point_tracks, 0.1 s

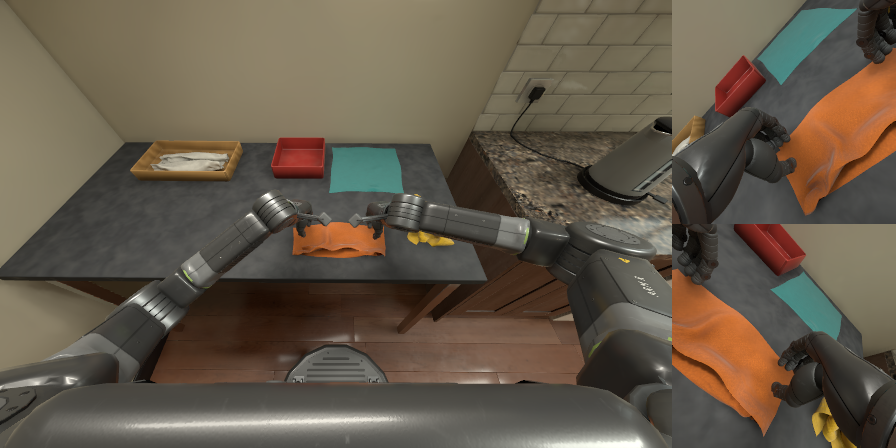R 114 19 682, 1 62 79, -17 -78 61, 26, tips 15 26 124, 21 67 125, 4 68 125, -13 68 121, -27 69 109. L -95 13 686, 0 61 79, -18 78 -60, 26, tips 15 -27 124, 21 -67 125, 4 -67 125, -13 -68 122, -27 -69 110. Base. Head 0 53. Camera 593, 0 -60 -80
0: (378.2, 202.0, 0.587)
1: (374.6, 235.4, 0.667)
2: (370.5, 223.4, 0.696)
3: (0.015, 0.026, 0.124)
4: (0.021, 0.067, 0.125)
5: (0.004, 0.068, 0.125)
6: (-0.013, 0.068, 0.121)
7: (-0.027, 0.069, 0.109)
10: (299.2, 200.3, 0.590)
11: (302.1, 233.4, 0.672)
12: (306.0, 221.5, 0.699)
13: (0.015, -0.027, 0.124)
14: (0.021, -0.067, 0.125)
15: (0.004, -0.067, 0.125)
16: (-0.013, -0.068, 0.122)
17: (-0.027, -0.069, 0.110)
base: (0.000, 0.000, 0.000)
head: (0.000, 0.918)

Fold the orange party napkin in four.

0: (377.9, 204.0, 0.593)
1: (374.3, 236.9, 0.673)
2: (370.3, 224.8, 0.702)
4: (0.021, 0.068, 0.125)
7: (-0.027, 0.070, 0.109)
10: (299.7, 202.4, 0.597)
11: (302.5, 234.9, 0.678)
12: (306.3, 223.1, 0.706)
13: (0.015, -0.026, 0.124)
14: (0.021, -0.068, 0.125)
